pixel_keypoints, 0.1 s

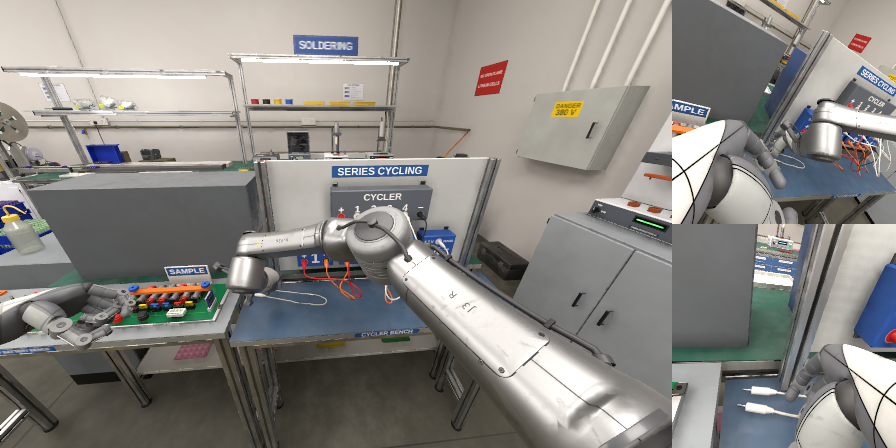R -250 225 722, -36 76 54, 42 -39 82, 38, tips 13 13 128, 16 88 129, 7 47 80, -11 44 71. L -366 168 378, 88 44 17, 0 36 -93, 11, tips 17 -31 122, 18 -70 123, 7 -47 80, -11 -43 71. Base. Camera 1340, 0 -90 -44

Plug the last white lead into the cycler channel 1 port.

R424574520412616522422601511t500500500i500499500m500500499r500500499 L206605500276655506291638494t500500500i500500500m500500500r500500500 B500500500
